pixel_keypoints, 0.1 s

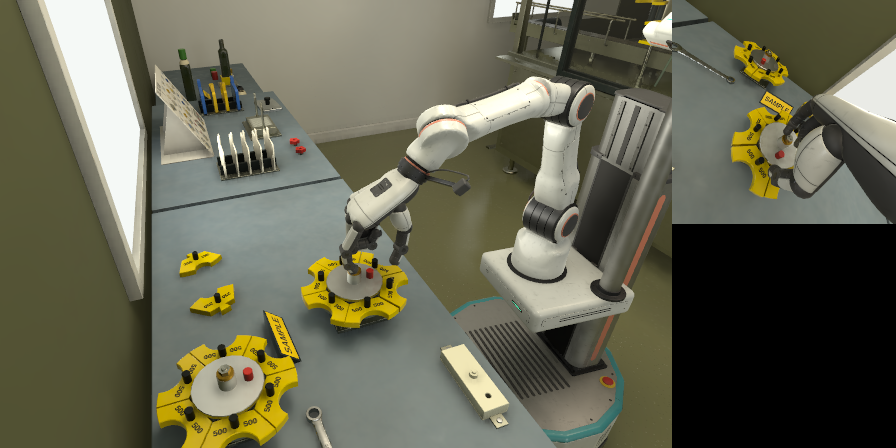R 81 80 919, 2 84 54, -96 17 -22, 43, tips 21 24 172, 22 115 174, 9 62 105, -14 57 94, -30 56 85. Camera 700, -3 -84 -55

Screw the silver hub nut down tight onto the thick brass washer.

R536482505551550506519560504t500500500i498501500m500500500r500500500l500500500
